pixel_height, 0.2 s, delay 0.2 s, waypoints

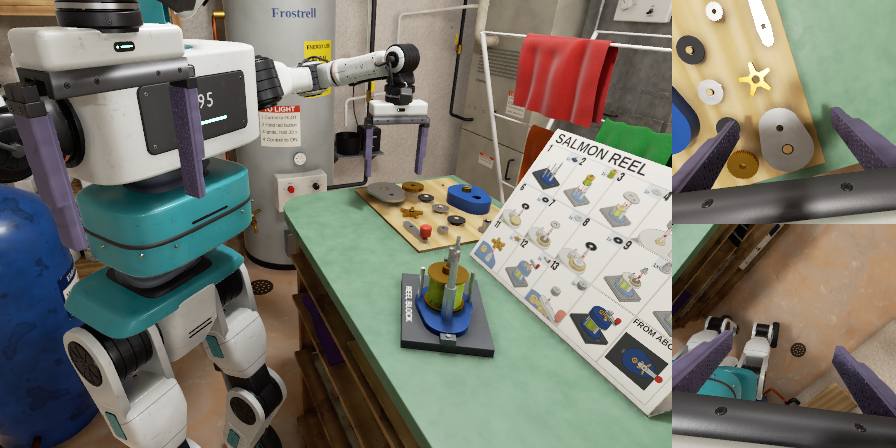R -194 186 397, 0 100 0, -53 0 -85, 128. L 147 366 1020, 0 100 -1, -99 0 -17, 118. Base. Camera 476, 1 45 89, 100 -1 0

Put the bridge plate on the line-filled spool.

R140206290500500500500 L388169093501487500500 B499500500
